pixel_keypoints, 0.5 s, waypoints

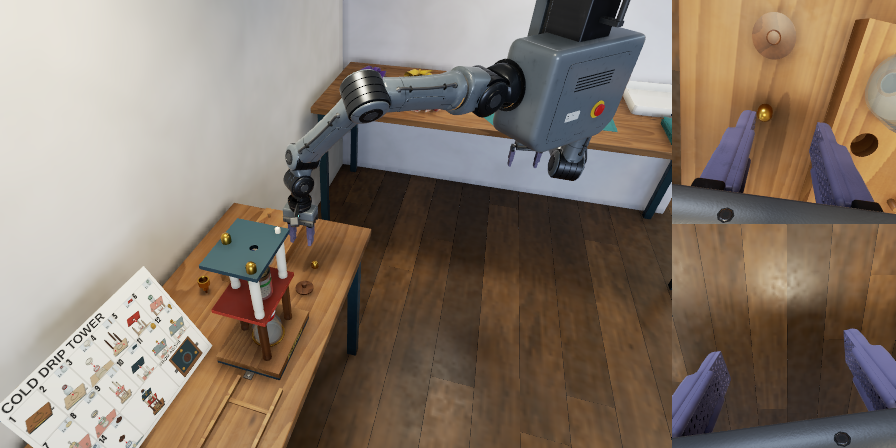R 796 -259 1876, 1 78 62, -99 -8 11, 94. L -106 46 1363, 0 79 61, -96 -18 23, 46. Base. Camera 1763, -1 -78 -62

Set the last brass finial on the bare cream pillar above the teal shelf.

R691371500 L475504575467545567487545576 B500500500
